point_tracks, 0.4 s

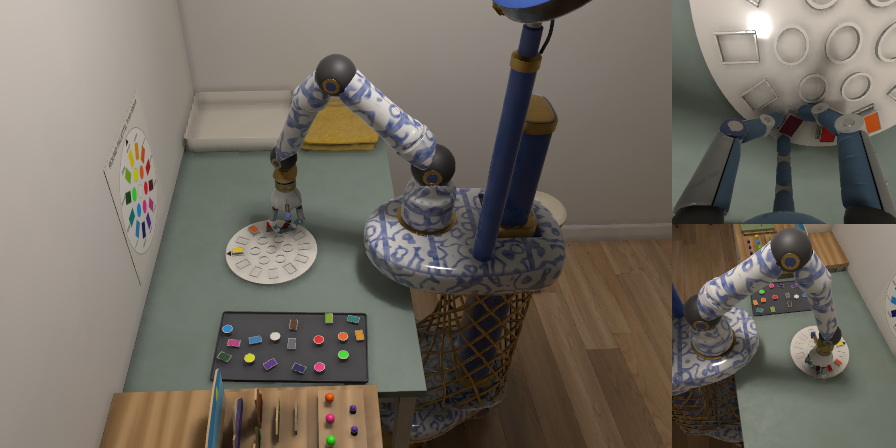R -142 4 1831, 0 74 67, -91 -28 31, 28, tips 0 -11 146, 24 13 146, -25 14 147. Base. Camera 1262, 0 -74 -67
0: (285.3, 193.5, 1.751)
1: (294.8, 226.7, 1.824)
2: (280.4, 222.2, 1.839)
3: (0.000, -0.011, 0.146)
4: (0.024, 0.013, 0.146)
5: (-0.025, 0.014, 0.147)
base: (0.000, 0.000, 0.000)

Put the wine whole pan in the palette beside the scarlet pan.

0: (285.3, 193.5, 1.751)
1: (298.6, 228.0, 1.820)
2: (276.6, 221.1, 1.843)
3: (0.000, -0.031, 0.146)
4: (0.031, 0.018, 0.147)
5: (-0.032, 0.019, 0.147)
